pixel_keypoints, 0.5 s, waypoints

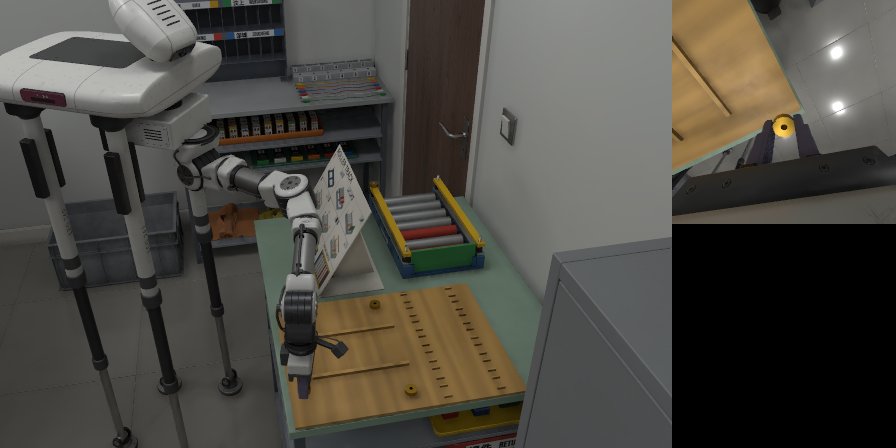R -69 355 1423, 2 84 54, -7 54 -84, 27. Base. Camera 1169, -2 -84 -54

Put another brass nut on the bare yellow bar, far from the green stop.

R465681500469731498466752502 B478530497
